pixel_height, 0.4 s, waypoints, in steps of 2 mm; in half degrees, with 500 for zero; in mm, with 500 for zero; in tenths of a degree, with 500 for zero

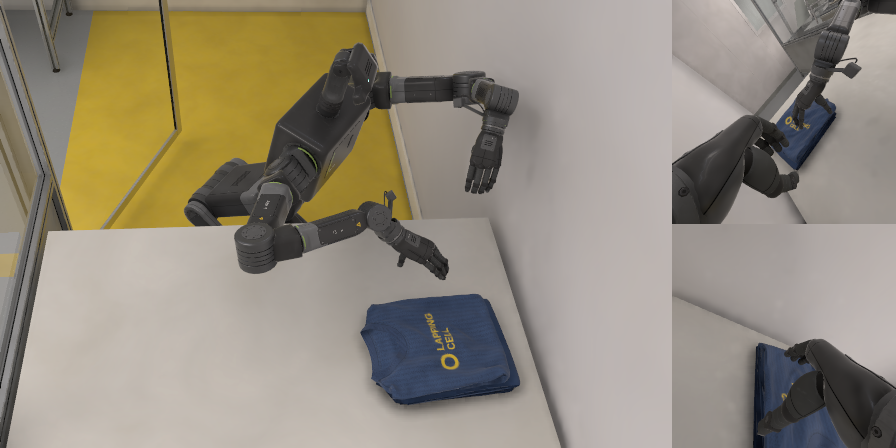R 342 1503 1152, 23 97 -6, 94 -23 -25, 96, tips 18 -12 123, 21 106 124, 4 107 125, -13 107 122, -28 105 102. L 458 1337 1311, -4 99 -13, 28 14 95, 40, tips 15 -19 124, 21 -74 126, 4 -74 125, -13 -75 122, -28 -76 110. Base. Camera 2465, 6 76 65, 100 -8 0

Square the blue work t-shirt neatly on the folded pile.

R423267481500500501483t497513501i500485501m500488500r500488500l500491505 L471181564t500500500m500499500r500500500l500500500 B500500500
